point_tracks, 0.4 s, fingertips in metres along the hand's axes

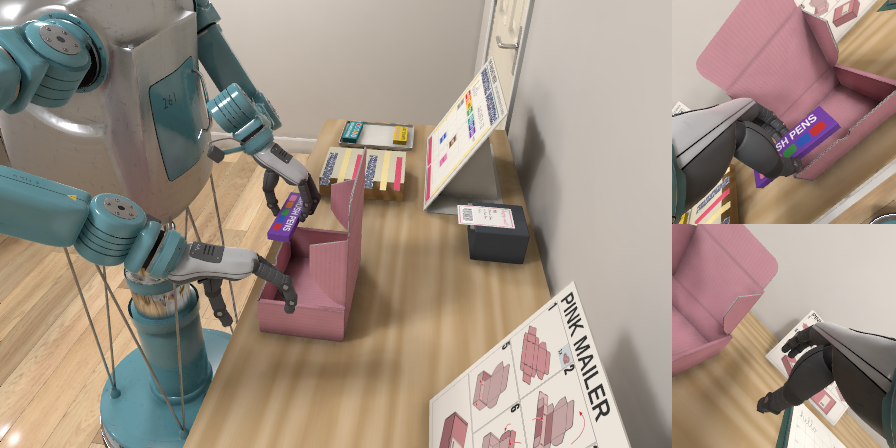R -111 119 745, 34 78 53, 94 -29 -17, 80, tips 15 -1 125, 21 94 125, 4 94 125. L -89 -23 1027, -1 83 56, -97 -13 18, 36, tips 15 -22 124, 21 -73 126, 4 -73 125. Base. Camera 1489, 1 -83 -56
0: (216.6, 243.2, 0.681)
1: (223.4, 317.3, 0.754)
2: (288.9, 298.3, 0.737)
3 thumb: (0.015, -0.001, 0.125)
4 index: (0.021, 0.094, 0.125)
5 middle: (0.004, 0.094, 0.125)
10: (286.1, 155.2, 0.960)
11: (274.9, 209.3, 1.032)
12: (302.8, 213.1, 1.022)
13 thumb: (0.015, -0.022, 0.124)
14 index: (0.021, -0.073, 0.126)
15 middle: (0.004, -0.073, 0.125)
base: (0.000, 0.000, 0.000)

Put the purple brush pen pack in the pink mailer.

0: (216.5, 243.1, 0.681)
1: (223.3, 317.3, 0.754)
2: (289.0, 298.2, 0.736)
5 middle: (0.005, 0.095, 0.125)
10: (300.0, 187.7, 0.914)
11: (291.0, 243.2, 0.983)
12: (313.0, 245.5, 0.977)
13 thumb: (0.016, -0.041, 0.119)
14 index: (0.020, -0.060, 0.123)
15 middle: (0.004, -0.068, 0.123)
